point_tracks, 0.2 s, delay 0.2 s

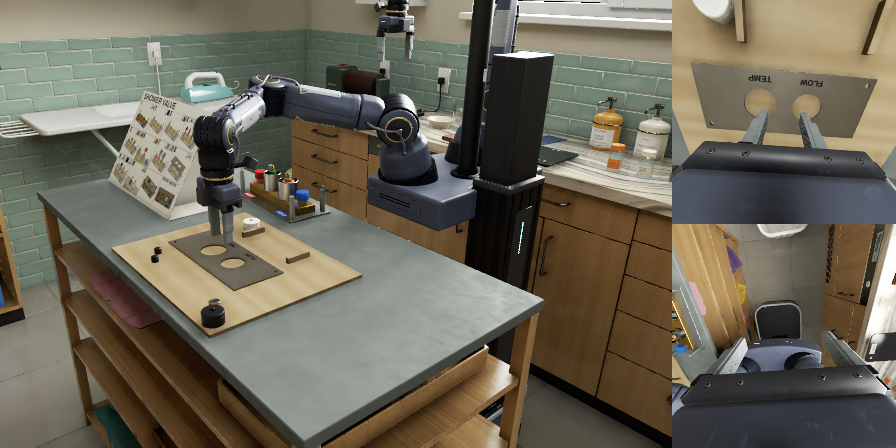R 186 -530 1797, -1 92 38, 76 -24 60, 110. L -249 21 1241, -1 92 39, 64 30 -70, 45. Base. Camera 563, 1 -92 -38
0: (395.6, 15.1, 1.751)
1: (379.1, 56.8, 1.758)
2: (407.8, 54.2, 1.836)
10: (217.1, 180.5, 1.195)
11: (228.5, 237.6, 1.218)
12: (213.5, 228.2, 1.264)
base: (0.000, 0.000, 0.000)

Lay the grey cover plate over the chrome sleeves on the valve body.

0: (395.6, 15.1, 1.751)
1: (379.0, 56.8, 1.758)
2: (407.8, 54.2, 1.836)
10: (217.7, 186.7, 1.200)
11: (228.9, 243.4, 1.223)
12: (213.7, 233.8, 1.269)
